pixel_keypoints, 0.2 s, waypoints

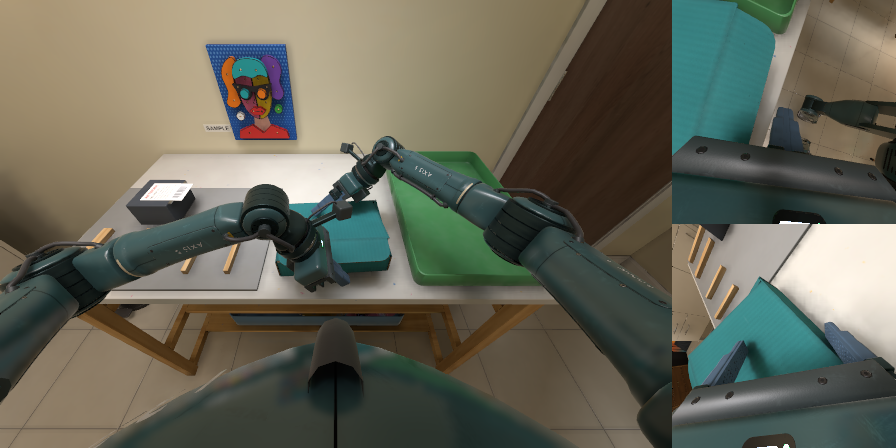R -23 -49 640, -69 53 50, 41 -28 87, 108. L 12 105 458, 52 58 62, 12 67 -73, 0. Base. Head 0 46. Camera 500, 0 -70 -72

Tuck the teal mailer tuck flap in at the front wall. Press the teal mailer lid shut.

R523430500 L478529500511585508510568514 B500500500
